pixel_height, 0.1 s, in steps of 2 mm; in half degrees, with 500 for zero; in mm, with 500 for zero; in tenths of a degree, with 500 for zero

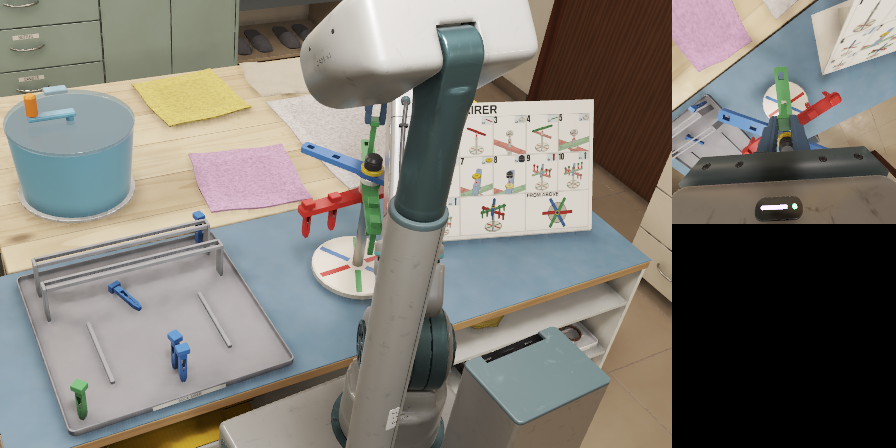R 156 761 1353, 0 100 1, 100 0 1, 17. Base. Camera 1901, 6 60 80, 99 -10 0

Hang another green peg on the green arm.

R374117570500500500483 B500500500
